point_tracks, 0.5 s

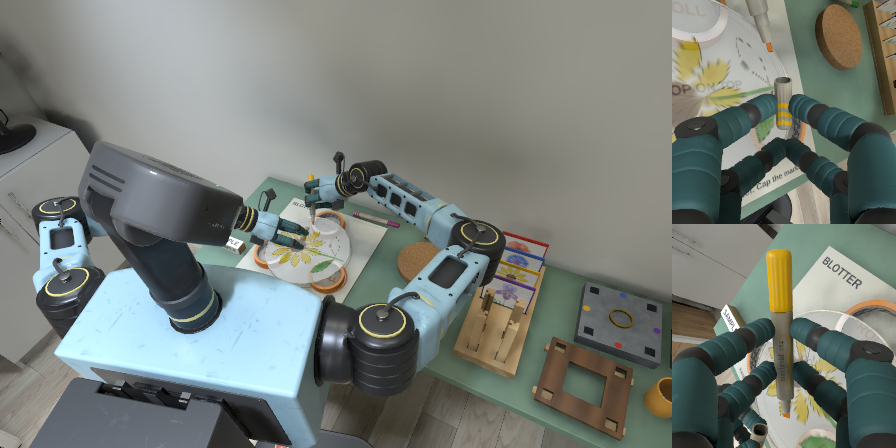R -59 -68 1105, -59 17 79, 81 12 58, 8, tips 19 -13 130, 19 11 131, -19 13 131, -19 -12 131. L -92 39 1063, 80 34 50, 53 0 -85, 5, tips 19 10 130, 19 -11 131, -19 -3 130, -19 6 130. Base. Camera 923, -10 -68 -73
0: (339.9, 186.1, 1.011)
1: (308.1, 196.3, 1.097)
2: (317.1, 198.0, 1.113)
3: (0.019, -0.013, 0.130)
4: (0.019, 0.011, 0.131)
5: (-0.019, 0.013, 0.131)
6: (-0.019, -0.012, 0.131)
10: (256.7, 222.3, 1.003)
11: (301.1, 238.4, 1.052)
12: (296.6, 238.0, 1.073)
13: (0.019, 0.010, 0.130)
14: (0.019, -0.011, 0.131)
15: (-0.019, -0.003, 0.130)
16: (-0.019, 0.006, 0.130)
base: (0.000, 0.000, 0.000)

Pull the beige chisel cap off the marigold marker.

0: (326.9, 198.2, 1.042)
1: (296.4, 205.8, 1.127)
2: (301.8, 203.0, 1.140)
3: (0.019, 0.003, 0.123)
4: (0.019, -0.015, 0.115)
5: (-0.019, -0.015, 0.116)
6: (-0.019, 0.016, 0.115)
10: (241.1, 231.3, 1.038)
11: (284.0, 246.0, 1.093)
12: (281.9, 242.4, 1.109)
13: (0.019, -0.012, 0.118)
14: (0.019, 0.026, 0.105)
15: (-0.019, 0.029, 0.104)
16: (-0.019, -0.027, 0.106)
